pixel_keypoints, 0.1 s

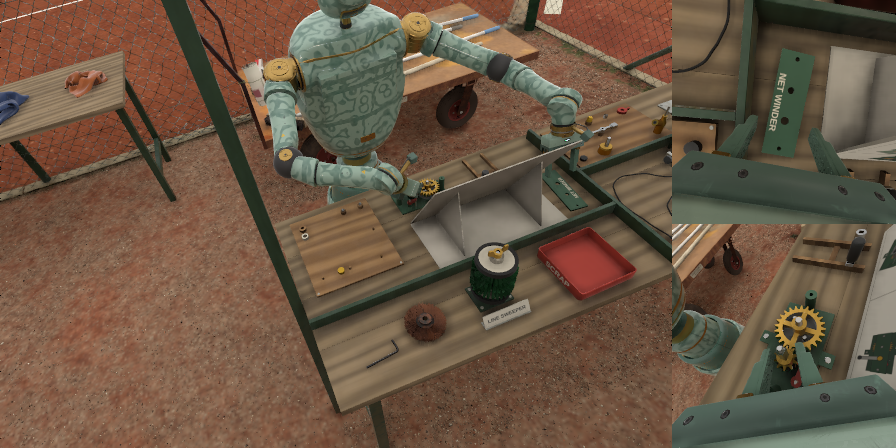R 246 -116 1384, 51 4 86, 79 36 -49, 31. L 701 -169 1347, 20 85 49, -97 25 -4, 71. Base. Camera 1025, -15 -66 -73

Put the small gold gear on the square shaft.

R561436498567439500583448496 L722374513706433512733422513 B500500500
